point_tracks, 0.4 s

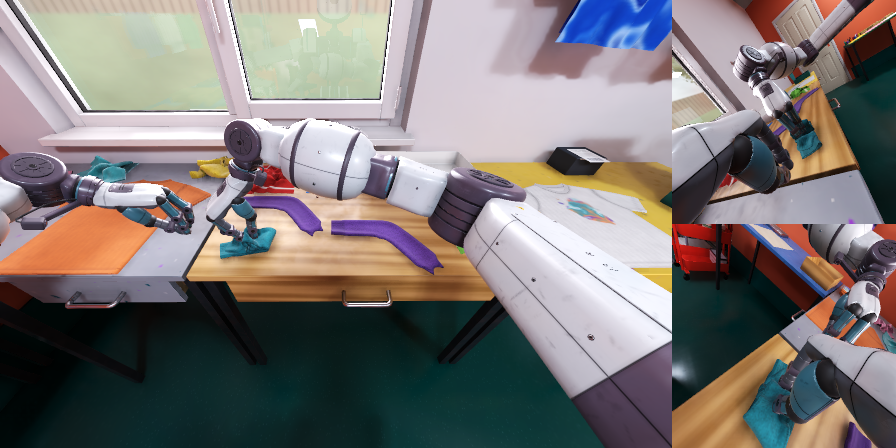R -243 29 596, 16 70 69, -95 31 -9, 3, tips 23 39 154, 29 63 155, 11 62 155. L -400 10 582, 34 61 71, -88 47 3, 0, tips 19 -52 152, 31 -65 155, 6 -65 154. Base. Head 0 42. Camera 1223, 0 -74 -67
0: (220.6, 199.0, 0.514)
1: (248.1, 232.7, 0.597)
2: (239.7, 235.4, 0.595)
3: (0.023, 0.039, 0.154)
4: (0.029, 0.063, 0.155)
5: (0.011, 0.062, 0.155)
10: (136.0, 194.4, 0.497)
11: (177.7, 228.7, 0.582)
12: (184.4, 225.1, 0.582)
13: (0.019, -0.052, 0.152)
14: (0.031, -0.065, 0.155)
15: (0.006, -0.065, 0.154)
base: (0.000, 0.000, 0.000)
head: (0.001, 0.732)

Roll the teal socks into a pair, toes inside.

0: (225.4, 198.1, 0.516)
1: (252.7, 231.6, 0.600)
2: (245.5, 234.1, 0.598)
3: (0.026, 0.082, 0.136)
4: (0.028, 0.037, 0.142)
5: (0.007, 0.048, 0.147)
10: (136.2, 194.2, 0.497)
11: (177.8, 228.5, 0.582)
12: (184.5, 224.9, 0.582)
13: (0.021, -0.053, 0.152)
14: (0.030, -0.063, 0.154)
15: (0.006, -0.065, 0.155)
